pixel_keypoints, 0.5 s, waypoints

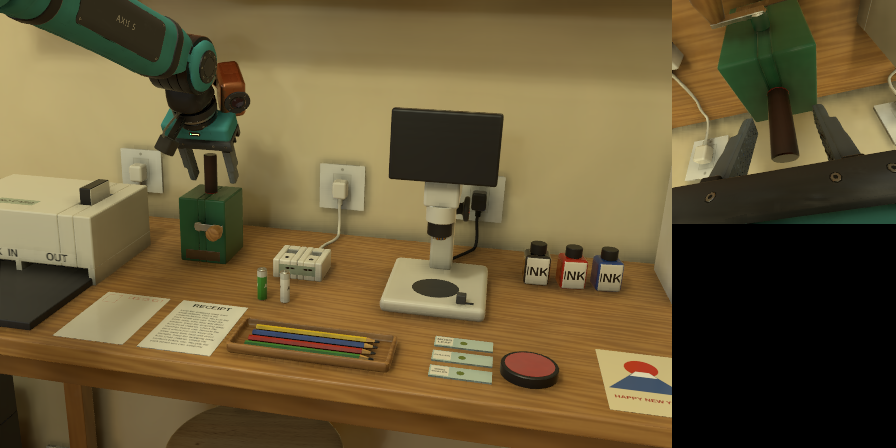R -206 -86 1241, 8 67 74, -98 -9 19, 59. Camera 455, 2 -95 -32

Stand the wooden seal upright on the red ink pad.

R362342501390425504366422498
